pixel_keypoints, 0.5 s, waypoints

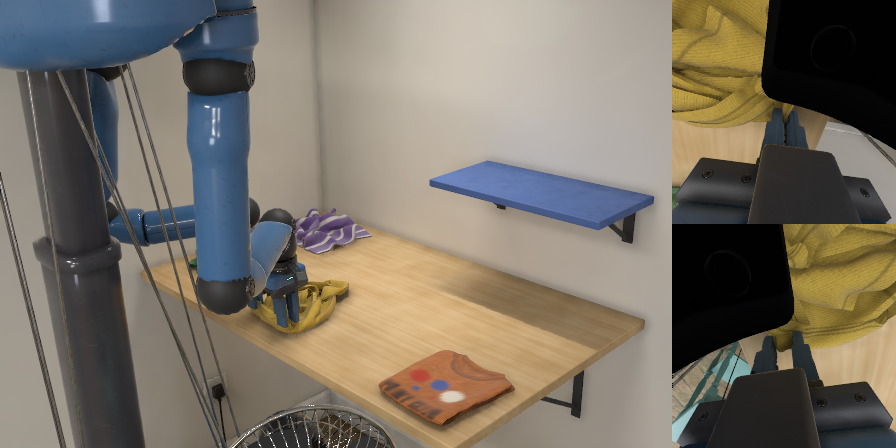R -107 210 1707, 8 92 37, 75 -30 59, 22. L -189 181 1793, 8 92 37, -74 31 -60, 7. Base. Camera 815, -4 -94 -34

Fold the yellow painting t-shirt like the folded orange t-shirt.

R441567495439645494454635494 L409546495406620491421611497 B500500500
